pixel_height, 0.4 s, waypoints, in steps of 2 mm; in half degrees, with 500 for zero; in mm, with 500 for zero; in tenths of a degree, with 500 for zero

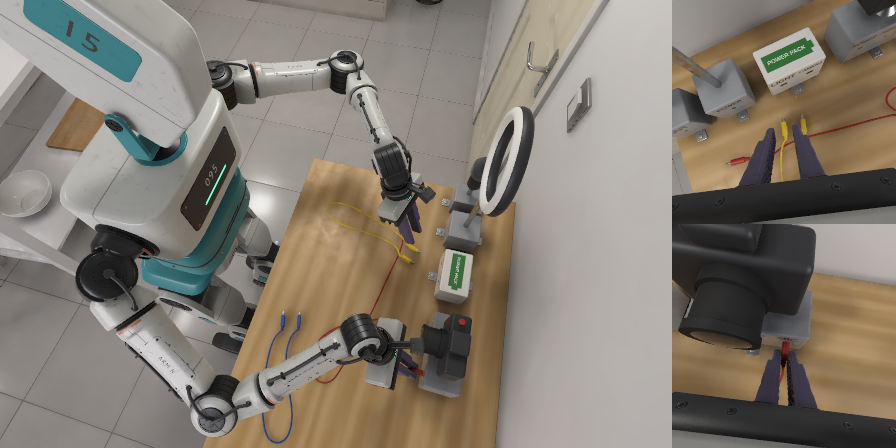R 150 927 98, 47 87 -14, -28 0 -96, 10. L 178 884 422, 31 93 -21, -56 0 -83, 27. Base. Camera 1827, -2 89 46, 100 2 0

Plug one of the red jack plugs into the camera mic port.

R408369450500500498490 L412233471500500500500 B500500500
